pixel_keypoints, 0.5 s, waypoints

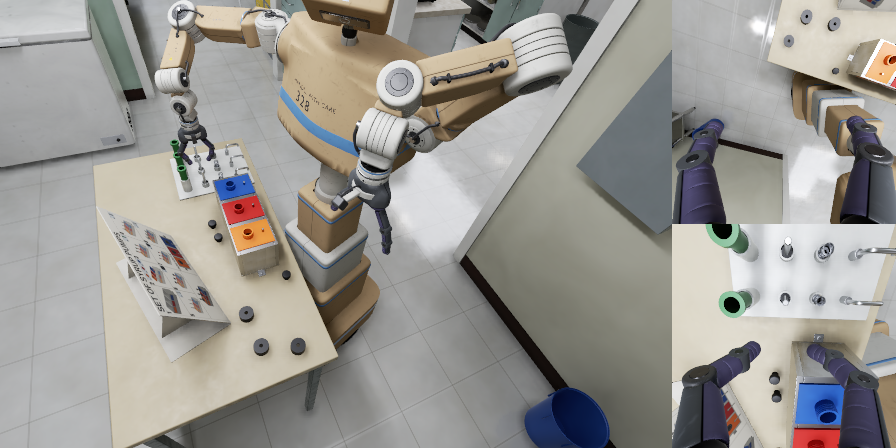R -500 -236 1305, -9 63 77, 91 -26 32, 48, tips 0 -33 146, 0 32 146. L 50 5 745, -10 62 78, -70 -60 39, 126, tips 0 75 146, 0 -74 147. Base. Camera 1093, 10 -62 -78

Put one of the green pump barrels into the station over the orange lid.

R334345538335387538351383535t500500500i500500500 L533441500499472500549534500 B500500500
